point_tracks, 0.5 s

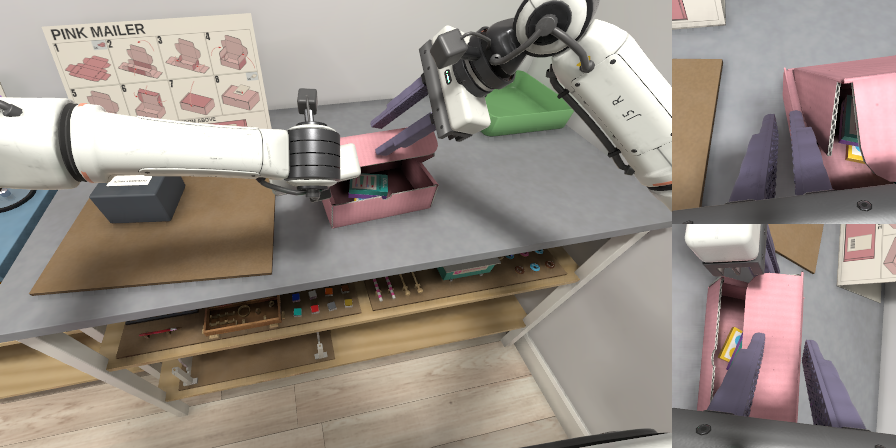R 78 -148 506, -52 21 83, -15 -98 16, 38. L -40 -87 588, -5 -6 100, 97 -23 4, 13. Base. Head -9 49. Camera 1260, 0 -66 -75
0: (439.3, 94.3, 0.406)
1: (384.8, 151.1, 0.501)
2: (378.8, 118.8, 0.510)
10: (313.5, 171.3, 0.469)
11: (323.0, 176.5, 0.589)
12: (306.4, 180.4, 0.588)
base: (0.000, 0.000, 0.000)
head: (-0.149, 0.850)

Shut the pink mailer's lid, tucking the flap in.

0: (431.4, 123.5, 0.437)
1: (381.5, 171.6, 0.532)
2: (376.1, 140.8, 0.541)
10: (314.8, 179.4, 0.481)
11: (323.2, 185.6, 0.602)
12: (307.0, 189.1, 0.600)
